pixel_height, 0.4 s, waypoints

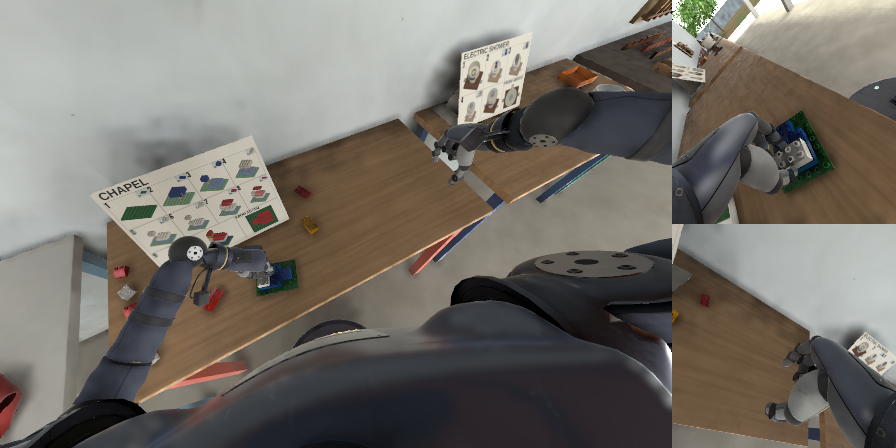R 254 389 375, -1 100 0, -30 0 96, 39, tips 15 10 125, 15 84 126, 6 43 74, -10 41 66, -21 39 60. L -221 656 203, 0 100 0, -97 0 -24, 15, tips 15 -27 124, 16 -68 125, 6 -45 63, -10 -42 56, -22 -42 51. Base. Head -17 60. Camera 706, 0 87 50, 100 0 0

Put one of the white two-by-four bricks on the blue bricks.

R443167317500500500499t500500500i500500500m500500500r500500500l500500500 L262274047500500500485t503483495i502517495m500501500r500499500l500500500 B500500500 E501500
